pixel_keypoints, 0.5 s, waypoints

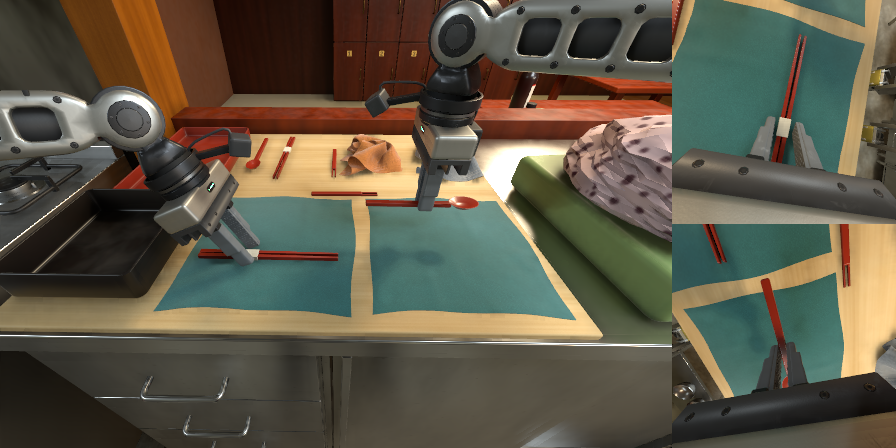R 133 -37 426, 0 77 64, 3 -64 77, 10. L -132 36 420, 42 70 57, -3 64 -77, 26. Base. Head 0 40. Camera 315, 0 -77 -64

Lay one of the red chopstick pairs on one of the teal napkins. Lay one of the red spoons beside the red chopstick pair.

R598344493581471498578457491 L338414453395534459405501463 B500500500
